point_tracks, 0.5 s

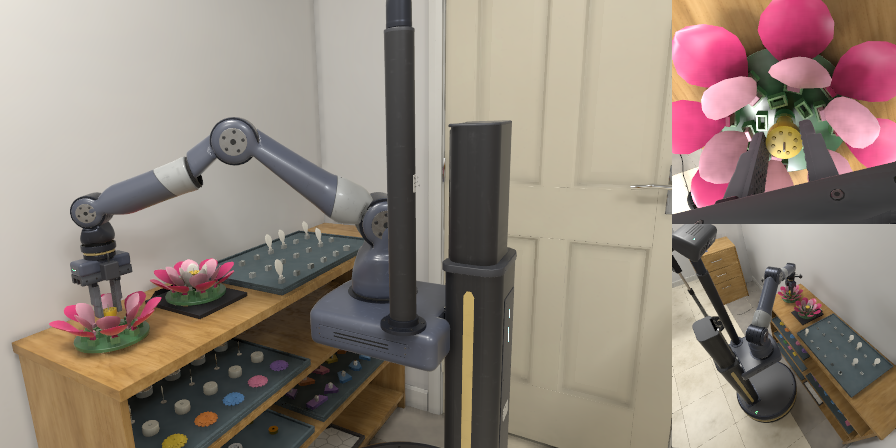R -507 189 1044, 4 98 21, 60 -19 78, 31. Base. Camera 468, -4 -97 -22
0: (99.2, 256.1, 1.019)
1: (96.0, 311.8, 1.024)
2: (118.3, 304.1, 1.064)
base: (0.000, 0.000, 0.000)

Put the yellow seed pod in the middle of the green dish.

0: (99.5, 256.7, 1.020)
1: (92.7, 313.6, 1.019)
2: (121.6, 303.6, 1.071)
